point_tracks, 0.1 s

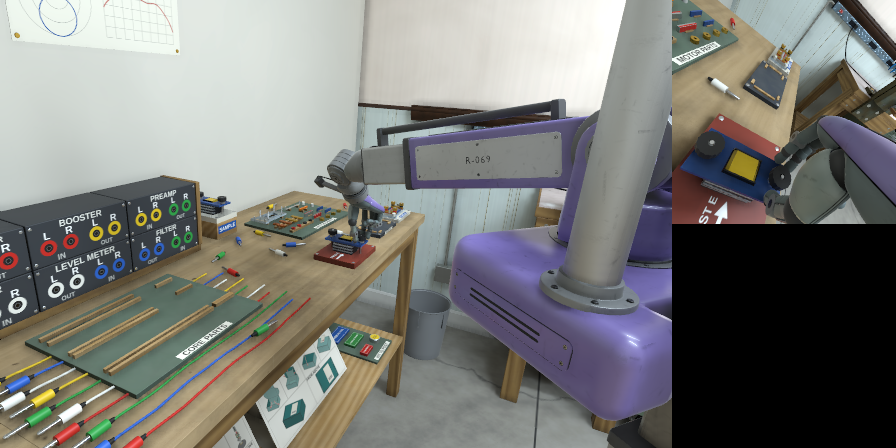R 66 31 1165, -6 95 32, 61 -22 76, 31, tips 15 25 122, 24 71 123, 7 70 123, -8 30 74, -18 31 65. Base. Camera 466, 5 -95 -32
0: (363.0, 191.0, 1.127)
1: (354.2, 236.7, 1.146)
2: (364.9, 232.2, 1.184)
3: (0.015, 0.025, 0.122)
4: (0.024, 0.071, 0.123)
5: (0.007, 0.070, 0.123)
6: (-0.008, 0.030, 0.074)
7: (-0.018, 0.031, 0.065)
base: (0.000, 0.000, 0.000)

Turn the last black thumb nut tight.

0: (363.3, 191.1, 1.126)
1: (359.2, 237.6, 1.140)
2: (361.1, 231.5, 1.187)
4: (0.024, 0.070, 0.123)
5: (0.006, 0.070, 0.123)
6: (-0.008, 0.031, 0.077)
7: (-0.018, 0.031, 0.068)
